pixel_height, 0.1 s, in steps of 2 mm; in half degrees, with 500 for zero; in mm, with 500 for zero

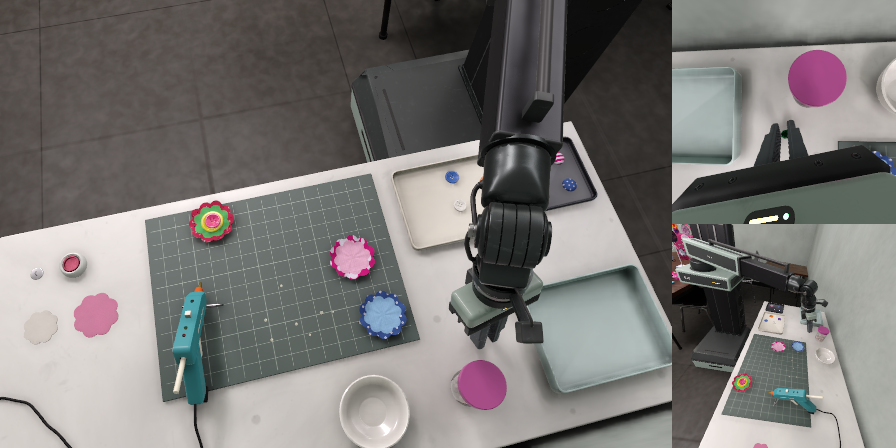R 234 737 114, 14 95 -28, -90 0 -44, 13. Camera 1619, 1 93 37, 100 -1 0

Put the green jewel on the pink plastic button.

R484333443494500498497
